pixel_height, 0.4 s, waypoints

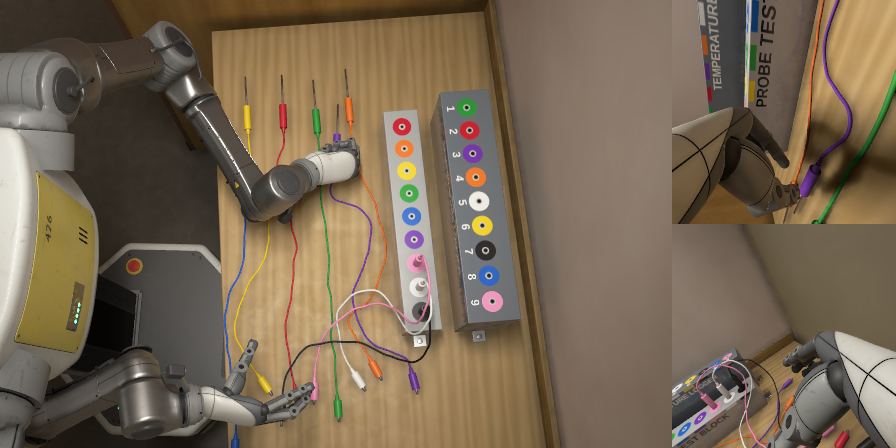R -104 1247 59, 56 50 66, 76 0 -65, 104, tips 9 -10 133, 25 112 135, 7 113 135, -11 113 131. L -2 1415 515, 1 70 72, -100 0 1, 12, tips 15 -31 134, 17 -70 135, 7 -47 80, -11 -43 72. Base. Camera 1460, -1 97 24, 100 1 0

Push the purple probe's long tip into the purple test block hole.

R278367213500500500500i500500500m500500500r500500500 L336151019500502500499t499500500i500500500m500500500r500500500 B500500500
